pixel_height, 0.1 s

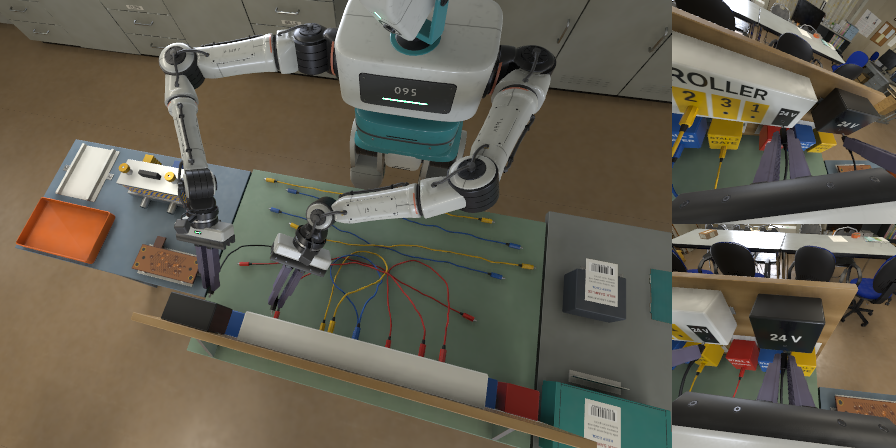R -407 866 187, -12 70 -70, -96 9 25, 13. L -239 868 144, -52 61 -60, -84 -50 21, 12. Base. Camera 1096, -10 93 36, 99 11 0

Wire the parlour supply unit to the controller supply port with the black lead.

R210284230500500500487 L276300227500500500488 B500500500
